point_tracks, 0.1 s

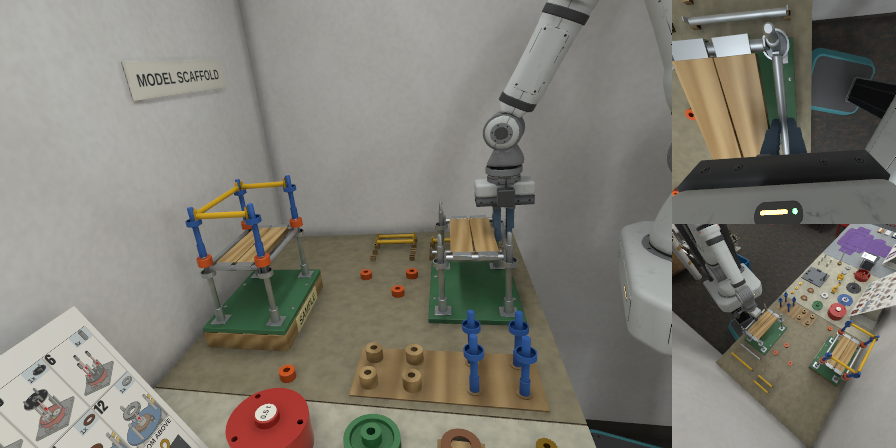R 361 22 866, 14 93 35, 96 -4 -27, 11. Base. Camera 1317, -14 -93 -35
0: (502.6, 179.8, 0.824)
1: (494.5, 233.6, 0.870)
2: (509.8, 233.2, 0.862)
base: (0.000, 0.000, 0.000)

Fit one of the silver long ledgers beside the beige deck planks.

0: (502.5, 179.7, 0.824)
1: (492.0, 233.7, 0.871)
2: (512.3, 233.1, 0.860)
